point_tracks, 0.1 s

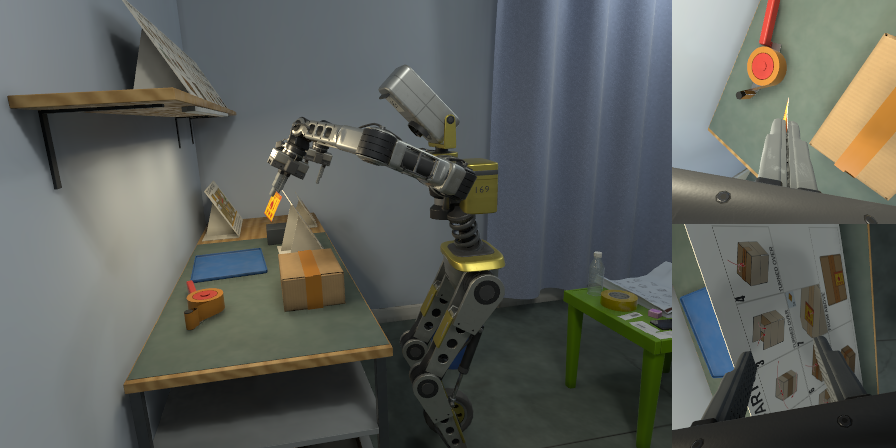R -105 -186 1817, -31 90 29, 94 25 25, 54. L -185 -93 1339, -45 88 14, 81 34 48, 0. Base. Camera 556, -6 -97 -23
0: (318.2, 149.5, 1.782)
1: (300.6, 175.0, 1.808)
2: (317.9, 180.0, 1.826)
10: (290.9, 156.0, 1.322)
11: (276.3, 193.2, 1.344)
12: (270.5, 190.7, 1.335)
base: (0.000, 0.000, 0.000)

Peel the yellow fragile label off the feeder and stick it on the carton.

0: (318.3, 149.5, 1.781)
1: (300.7, 175.0, 1.808)
2: (317.9, 179.9, 1.826)
10: (279.9, 163.4, 1.320)
11: (273.9, 198.5, 1.380)
12: (267.5, 197.5, 1.373)
